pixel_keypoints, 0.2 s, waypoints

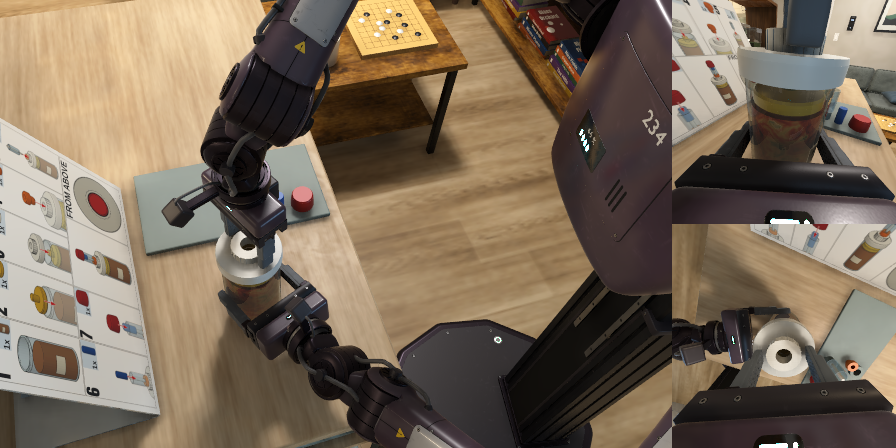R -120 25 834, -6 56 83, -70 -62 37, 60. L -129 89 929, -64 -53 55, 76 -51 40, 85. Base. Camera 884, 6 -56 -83

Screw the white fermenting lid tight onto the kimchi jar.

R406447500421540509403512491 L463657499441559498390610502 B500500500
